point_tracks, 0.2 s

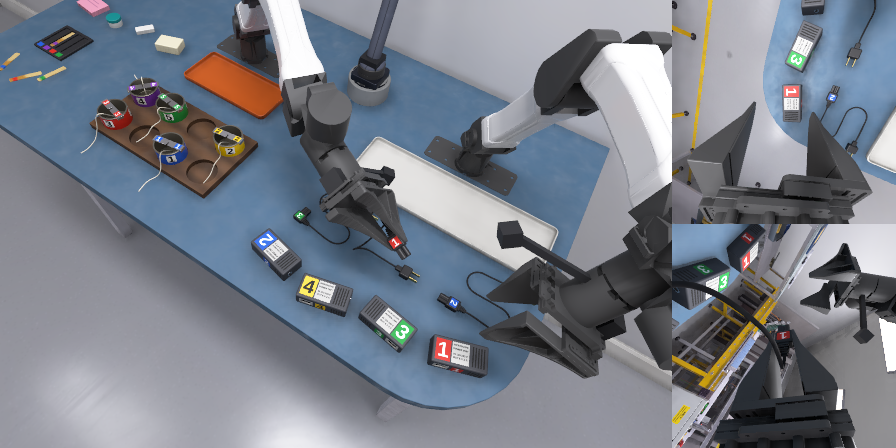R 88 23 610, 50 83 -27, 71 -56 -42, 20. L 208 118 549, -49 55 67, 40 -55 74, 68. Camera 687, 6 -52 -85
0: (353.3, 173.7, 0.642)
1: (384.2, 245.9, 0.618)
2: (405.3, 231.0, 0.601)
10: (570.8, 269.1, 0.469)
11: (495.1, 289.9, 0.582)
12: (487.3, 337.0, 0.517)

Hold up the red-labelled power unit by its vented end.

0: (354.1, 167.7, 0.635)
1: (387.6, 239.0, 0.613)
2: (401.2, 228.6, 0.594)
10: (576.6, 282.2, 0.476)
11: (501.7, 297.4, 0.592)
12: (497.7, 348.9, 0.530)
